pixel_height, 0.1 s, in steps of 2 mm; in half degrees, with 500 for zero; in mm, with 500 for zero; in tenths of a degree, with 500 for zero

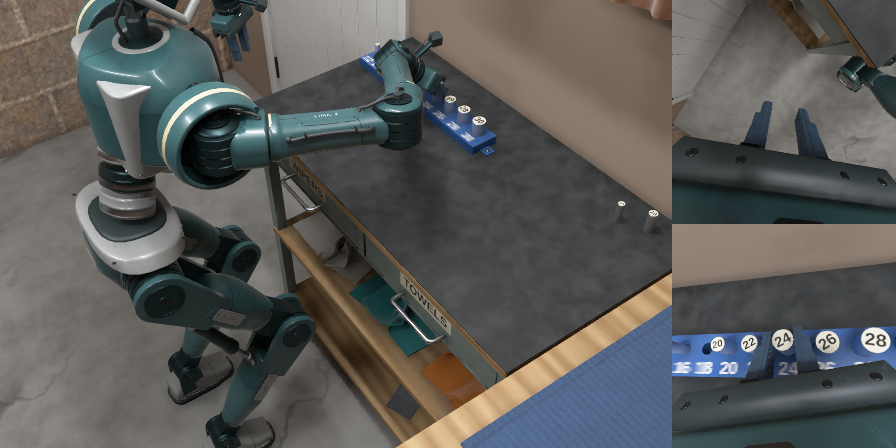R 172 1025 1452, 52 71 48, 67 1 -74, 23. L -295 1019 1635, 8 100 5, -45 8 -89, 30. Base. Camera 1884, -4 71 71, 100 6 0

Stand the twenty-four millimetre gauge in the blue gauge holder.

R437087429500500500477 L240050433 B500500500
